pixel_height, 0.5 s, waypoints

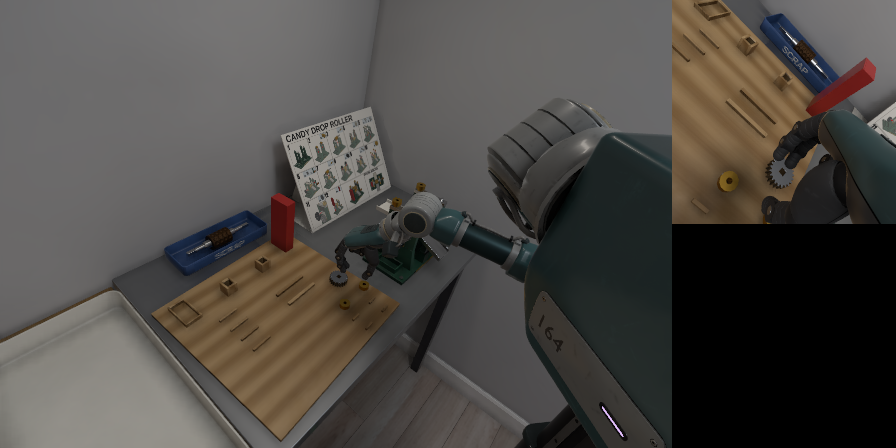R 107 588 609, 0 100 0, -88 0 47, 36, tips 15 21 124, 24 72 125, 6 72 125, -10 41 66, -21 39 59. Base. Camera 703, 6 60 80, 99 -11 0

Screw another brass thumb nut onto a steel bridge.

R346296047500475500501t500500500i500501499r500500500l500500500 B500500500
